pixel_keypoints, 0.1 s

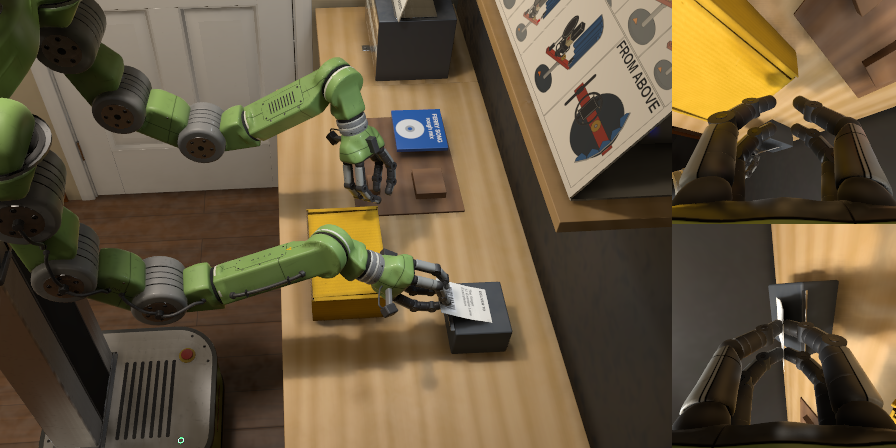R 200 134 1366, 86 34 39, -52 55 66, 0, tips 18 -7 146, 18 5 146, -18 4 146, -18 -7 146. L 84 -67 1506, 32 82 48, 70 -55 47, 18, tips 19 17 147, 18 -17 147, -18 -16 147, -18 17 147. Base. Camera 1249, 1 -64 -77

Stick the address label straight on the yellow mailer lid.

R546556483601584485595591485t500512494i500485492m500485493r500514493 L522377500546443501532459499t500500500i500500500m500500500r500500500 B500500500
